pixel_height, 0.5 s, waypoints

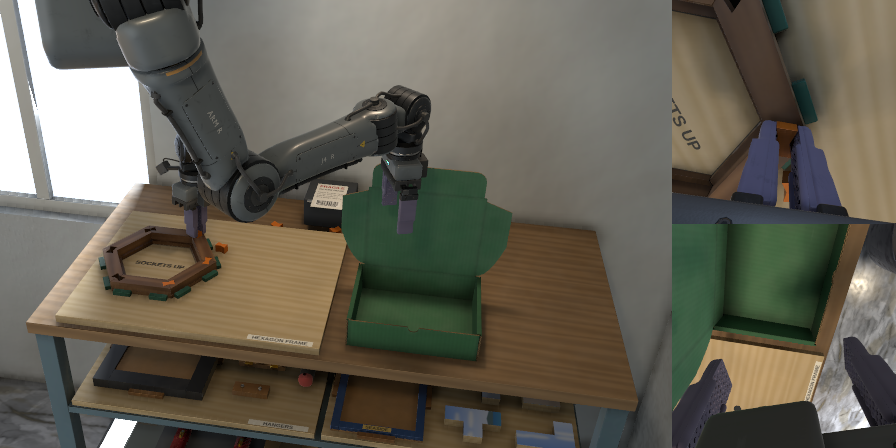R 138 736 1235, 0 100 0, 21 0 -98, 94. L -290 948 1491, -3 100 -5, 63 6 78, 15. Base. Camera 1007, 2 53 85, 100 -3 0

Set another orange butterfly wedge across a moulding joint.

R396211271 L195229057505500495515
